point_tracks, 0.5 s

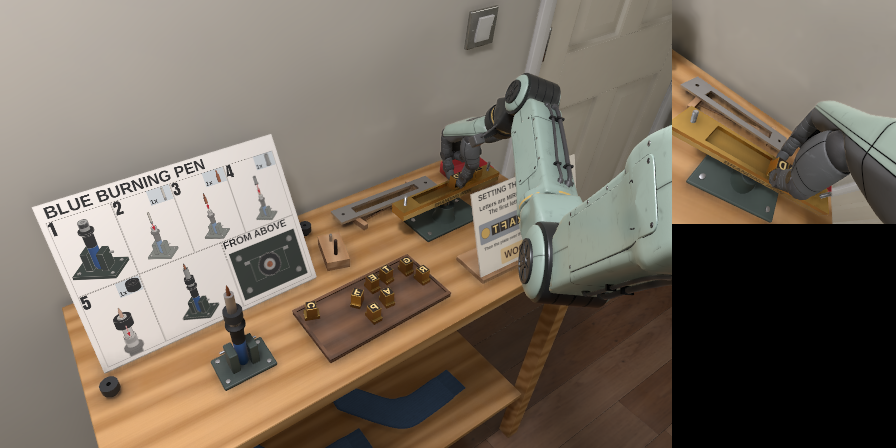R 256 -103 1066, 2 75 66, -47 -58 66, 5, tips 21 39 149, 22 72 151, 8 54 76, -14 52 67. Base. Camera 1532, -2 -77 -63
0: (464.4, 125.1, 0.986)
1: (459.3, 177.6, 1.058)
2: (451.9, 171.7, 1.074)
3: (0.021, 0.039, 0.149)
4: (0.022, 0.072, 0.151)
5: (0.008, 0.054, 0.076)
6: (-0.014, 0.052, 0.067)
base: (0.000, 0.000, 0.000)

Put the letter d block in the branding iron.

0: (463.9, 125.3, 0.988)
1: (459.5, 178.0, 1.058)
2: (451.7, 171.8, 1.076)
3: (0.021, 0.038, 0.149)
6: (-0.014, 0.051, 0.067)
